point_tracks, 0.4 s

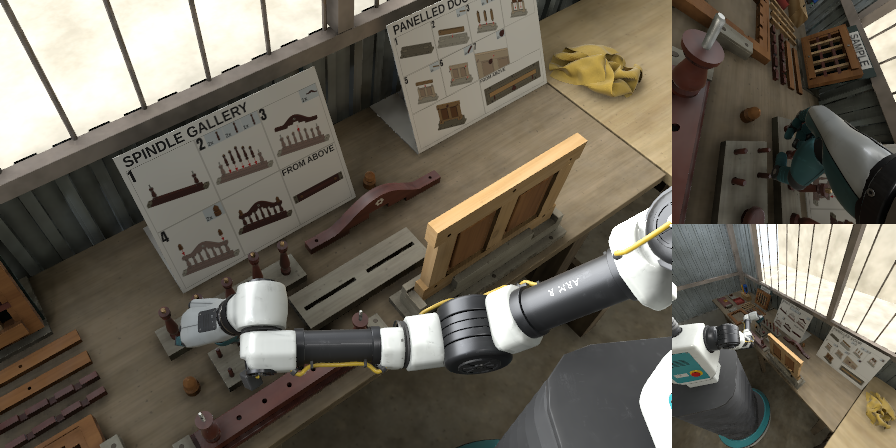R -217 206 1052, -2 34 94, -100 5 -4, 12, tips 17 28 107, 17 66 108, 6 43 74, -10 40 66, -21 39 60. Base. Camera 1051, 0 -58 -82
0: (198.3, 328.3, 0.939)
1: (220.5, 339.8, 1.053)
2: (202.2, 340.9, 1.052)
3: (0.017, 0.028, 0.107)
4: (0.017, 0.066, 0.108)
5: (0.006, 0.043, 0.074)
6: (-0.010, 0.040, 0.066)
7: (-0.021, 0.039, 0.060)
base: (0.000, 0.000, 0.000)

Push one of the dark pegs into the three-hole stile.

0: (197.8, 328.1, 0.944)
1: (220.5, 339.5, 1.057)
2: (202.1, 341.0, 1.056)
3: (0.017, 0.028, 0.106)
